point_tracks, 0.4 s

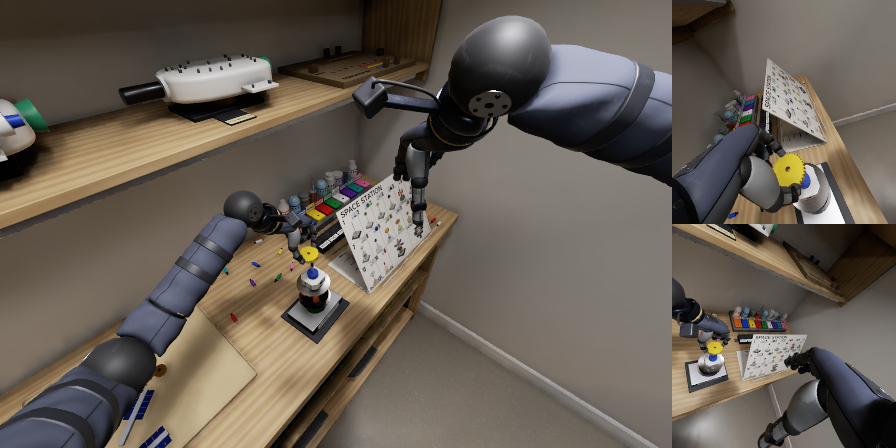R 114 -47 436, 0 76 65, -3 -65 76, 96, tips 15 -12 123, 21 106 124, 4 106 125, -13 107 122, -28 104 102. L -71 70 703, 23 81 54, -48 58 -66, 27, tips 16 -17 124, 14 -74 125, 6 -45 63, -10 -43 56, -22 -42 51. Base. Head -2 41. Camera 776, 0 -76 -65
0: (423.6, 115.6, 0.358)
1: (417.2, 216.1, 0.392)
2: (399.9, 173.7, 0.480)
3: (0.015, -0.012, 0.123)
4: (0.021, 0.106, 0.124)
5: (0.004, 0.106, 0.125)
6: (-0.013, 0.107, 0.122)
7: (-0.028, 0.104, 0.102)
10: (292.2, 211.3, 0.638)
11: (301.9, 256.7, 0.688)
12: (311.9, 244.8, 0.719)
13: (0.016, -0.017, 0.124)
14: (0.014, -0.074, 0.125)
15: (0.006, -0.045, 0.063)
16: (-0.010, -0.043, 0.056)
17: (-0.022, -0.042, 0.051)
base: (0.000, 0.000, 0.000)
head: (-0.034, 0.710)

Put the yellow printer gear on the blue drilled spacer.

0: (423.5, 115.6, 0.358)
1: (417.1, 216.2, 0.392)
2: (399.8, 173.7, 0.480)
10: (295.5, 213.0, 0.643)
11: (306.5, 256.2, 0.696)
12: (313.1, 248.3, 0.717)
13: (0.017, -0.030, 0.122)
14: (0.016, -0.063, 0.123)
